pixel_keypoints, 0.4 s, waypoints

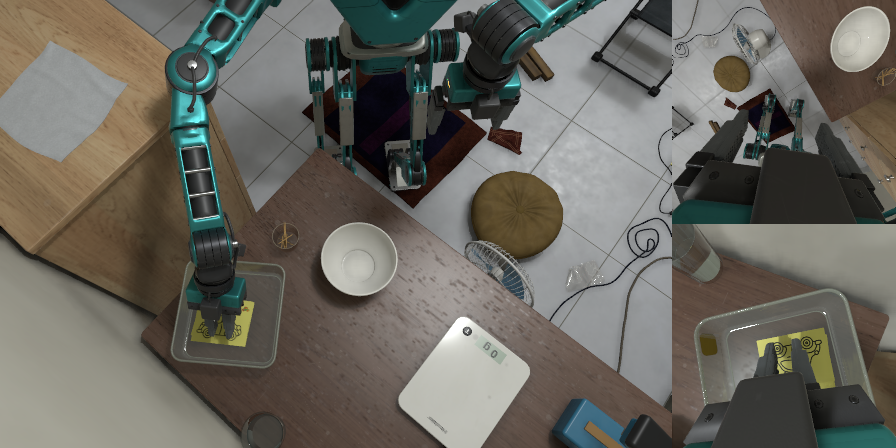R -219 199 968, -6 76 64, -99 -12 5, 22. L 208 -167 820, 0 34 94, -100 8 -3, 94. Camera 1024, 0 -34 -94

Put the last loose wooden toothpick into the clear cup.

R364560510383620519362615519 L647277500
